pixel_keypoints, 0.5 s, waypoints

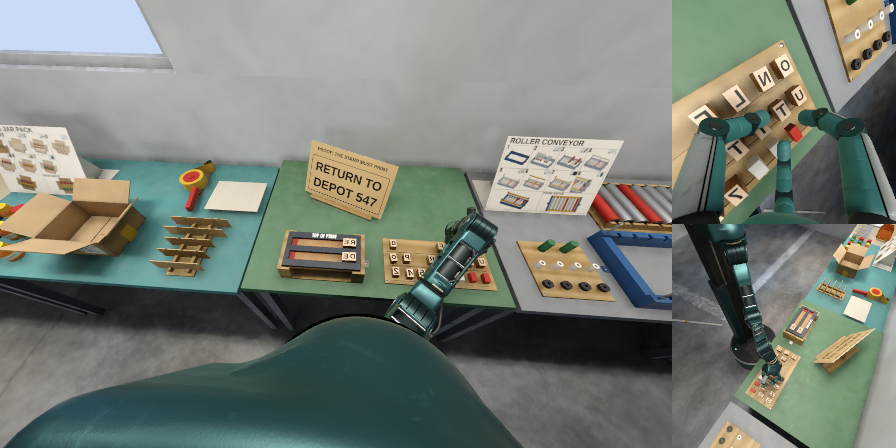R 436 100 740, 54 54 65, 36 55 -75, 40, tips 0 -28 152, 24 14 152, -25 14 152. Base. Camera 1554, 0 -59 -81

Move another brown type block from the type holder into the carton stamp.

R632520518629536521646557512t500501500i500500500m500500500 B500500500
